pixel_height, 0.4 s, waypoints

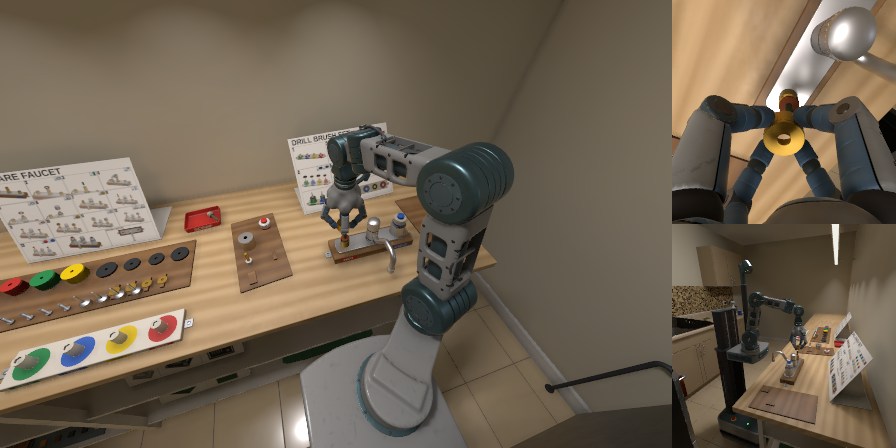R 23 538 501, -1 100 1, 3 1 -100, 33, tips 0 -26 156, 26 0 157, 0 26 157, -26 0 157. Base. Head -16 47. Camera 683, 0 73 68, 100 0 0

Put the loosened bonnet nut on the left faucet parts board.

R297216150499528500485t500522489i463500477m500466479r536500478 B500500500 E501500
